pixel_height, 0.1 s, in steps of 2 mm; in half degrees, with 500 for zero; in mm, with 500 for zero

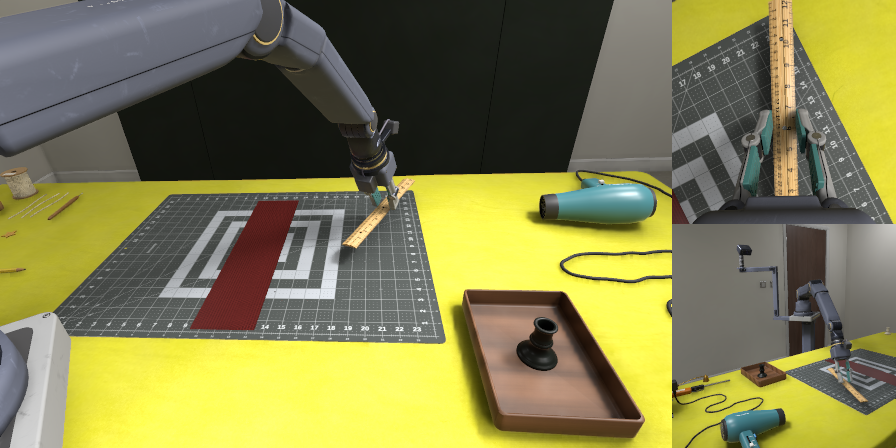R 81 372 711, 25 86 44, 87 0 -49, 27. Camera 1192, -3 51 86, 100 6 0

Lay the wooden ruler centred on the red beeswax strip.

R374200410500497500497
